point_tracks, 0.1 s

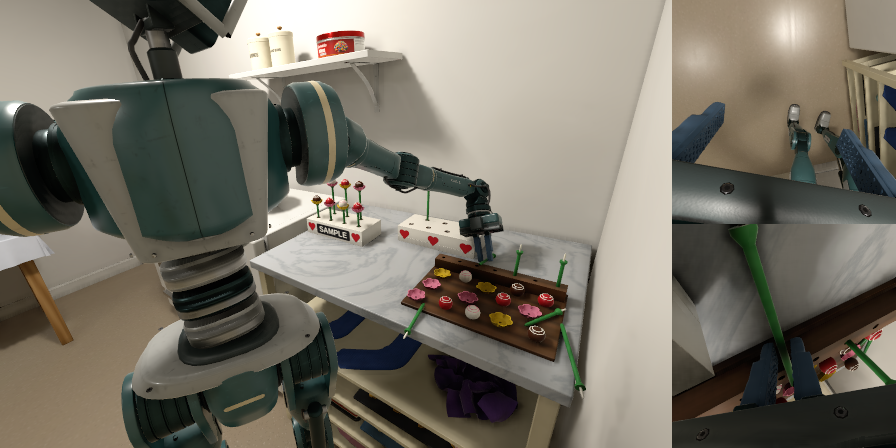R 433 97 901, 1 96 -28, 76 -19 -63, 15. L -679 -28 832, 8 92 38, 92 -21 33, 110. Base. Camera 508, -8 -92 -38
0: (478.4, 217.1, 0.934)
1: (477.9, 257.3, 0.912)
2: (490.6, 255.9, 0.890)
10: (63.2, 168.4, 0.786)
11: (109.6, 207.9, 0.853)
12: (52.0, 217.7, 0.810)
base: (0.000, 0.000, 0.000)

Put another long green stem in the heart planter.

0: (478.1, 217.2, 0.935)
1: (477.6, 257.5, 0.912)
2: (490.2, 256.0, 0.890)
